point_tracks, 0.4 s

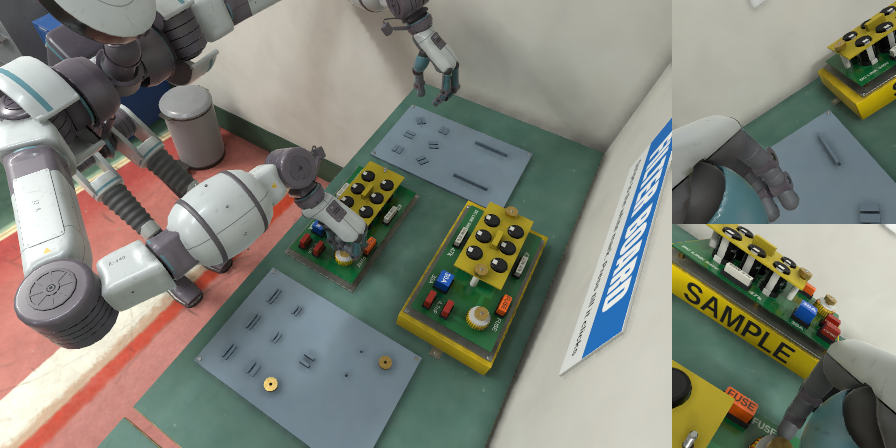R 21 58 1012, 2 60 80, 84 43 -34, 12, tips 21 35 153, 23 81 155, 8 54 92. L 256 -352 1178, -1 59 80, -84 -44 31, 29, tips 22 -33 153, 34 -82 155, 9 -83 154. Base. Camera 1721, 2 -58 -81
0: (343.9, 216.3, 0.916)
1: (338.1, 244.8, 1.017)
2: (349.7, 251.0, 1.006)
3: (0.021, 0.035, 0.153)
4: (0.023, 0.081, 0.155)
5: (0.008, 0.054, 0.092)
10: (438.4, 52.5, 1.081)
11: (421.4, 89.7, 1.185)
12: (437.8, 96.0, 1.170)
13: (0.022, -0.033, 0.153)
14: (0.034, -0.082, 0.155)
15: (0.009, -0.083, 0.154)
base: (0.000, 0.000, 0.000)

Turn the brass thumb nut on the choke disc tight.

0: (344.0, 216.1, 0.916)
1: (340.5, 245.6, 1.015)
2: (347.2, 250.1, 1.008)
3: (0.023, 0.055, 0.148)
4: (0.026, 0.060, 0.149)
5: (0.009, 0.053, 0.089)
10: (438.5, 52.5, 1.081)
11: (421.3, 89.7, 1.185)
12: (437.9, 96.0, 1.170)
15: (0.009, -0.082, 0.154)
